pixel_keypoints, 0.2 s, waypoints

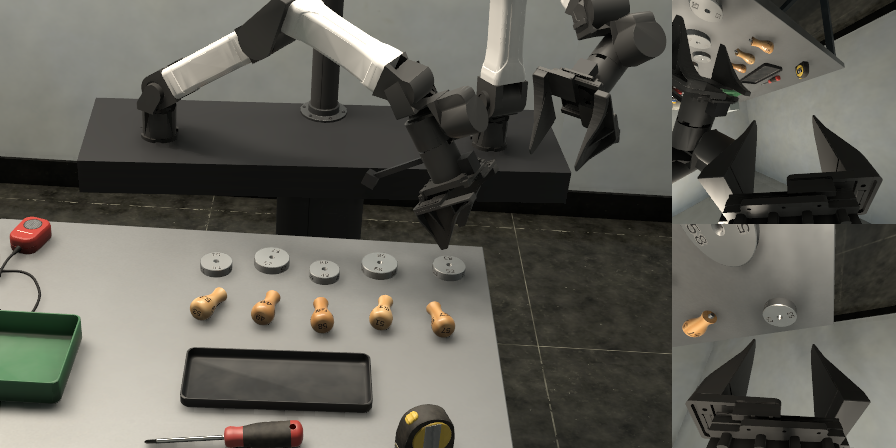R 183 11 1782, 45 86 25, 44 -46 77, 75. L 327 -102 1660, -60 72 -35, 75 35 -56, 75. Camera 1035, 5 -84 -54

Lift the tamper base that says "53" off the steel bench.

R579434503599552504621510503 L759313500746411500691381500
